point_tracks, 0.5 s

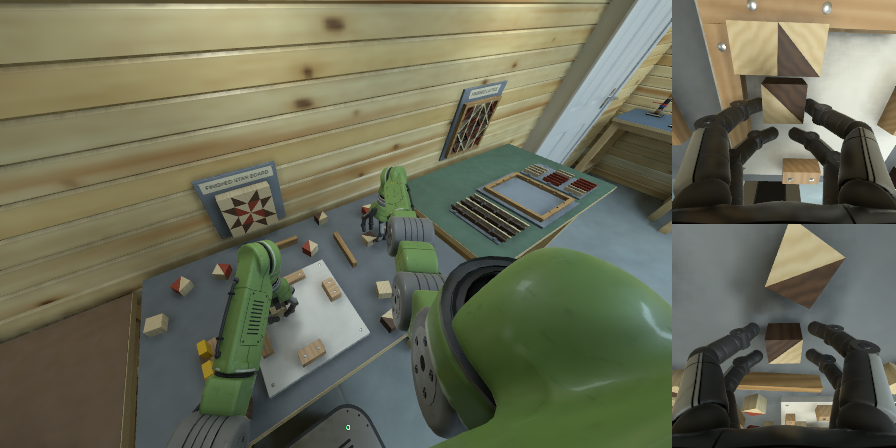R 152 39 923, -18 78 60, 53 59 -60, 53, tips 18 -34 147, 18 35 146, -18 35 147, -18 -35 146. L -167 258 664, 0 72 70, 86 -35 36, 40, tips 18 27 147, 18 -29 146, -18 -14 143, -18 14 143. Base. Camera 716, 0 -71 -70
0: (381.0, 208.7, 0.850)
1: (366.5, 227.1, 0.945)
2: (377.8, 238.0, 0.901)
3: (0.018, -0.034, 0.147)
4: (0.018, 0.035, 0.146)
5: (-0.018, 0.035, 0.147)
6: (-0.018, -0.035, 0.146)
10: (270.5, 289.5, 0.580)
11: (288.1, 305.2, 0.675)
12: (268.8, 315.2, 0.653)
13: (0.018, 0.027, 0.147)
14: (0.018, -0.029, 0.146)
15: (-0.018, -0.014, 0.143)
16: (-0.018, 0.014, 0.143)
base: (0.000, 0.000, 0.000)

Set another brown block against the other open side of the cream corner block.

0: (380.6, 211.1, 0.859)
1: (367.4, 230.1, 0.949)
2: (376.2, 238.9, 0.914)
3: (0.018, -0.025, 0.146)
4: (0.018, 0.024, 0.145)
5: (-0.018, 0.023, 0.145)
6: (-0.018, -0.025, 0.145)
10: (271.8, 290.5, 0.594)
11: (289.2, 305.7, 0.690)
12: (268.1, 316.3, 0.665)
13: (0.018, 0.030, 0.147)
14: (0.018, -0.032, 0.146)
15: (-0.018, -0.017, 0.143)
16: (-0.018, 0.018, 0.143)
